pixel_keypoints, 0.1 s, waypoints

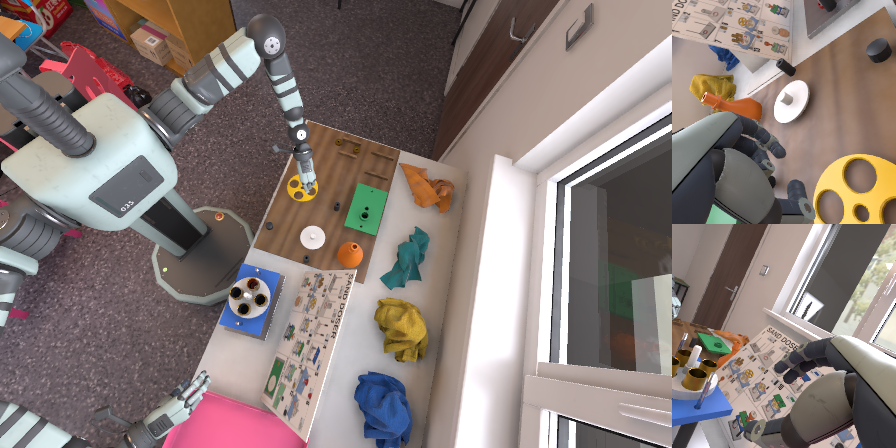R -333 368 711, 20 -29 93, 86 -40 -31, 50, tips 13 8 105, 20 71 105, 5 71 105, -8 34 55. L -114 -142 1100, -7 34 94, -31 -90 30, 15, tips 14 -20 91, 14 -59 92, 5 -36 62, -8 -34 56. Base. Camera 1829, 10 -35 -93

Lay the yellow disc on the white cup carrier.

R320802499347737501370726499t500500500i500500500m500500500r500500499 L472409540471426537474441534t500500500i500499500m501500500r500500500 B500500500
